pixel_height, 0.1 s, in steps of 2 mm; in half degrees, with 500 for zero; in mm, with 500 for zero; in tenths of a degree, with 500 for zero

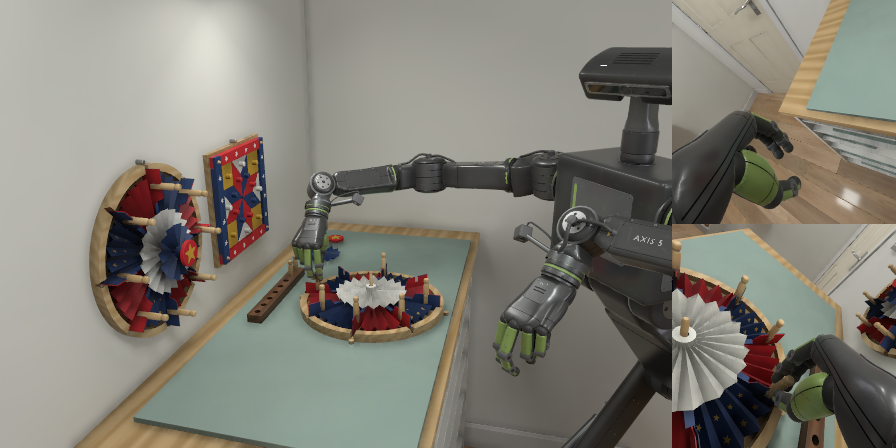R -62 576 1329, 2 100 -8, -29 -7 -96, 4, tips 14 39 124, 24 58 125, 5 56 124, -10 43 56, -22 42 51. L 273 504 801, -1 100 -1, 84 1 54, 30, tips 15 -24 124, 24 -69 126, 6 -69 125, -10 -40 66, -22 -39 59. Base. Camera 1511, -1 32 95, 100 3 0

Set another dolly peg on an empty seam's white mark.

R317272467500500500506t500496500i500504500m500504500r500500500l501499501 L520360503500500500501t500500500m500500500r500500499l501500500 B500500500
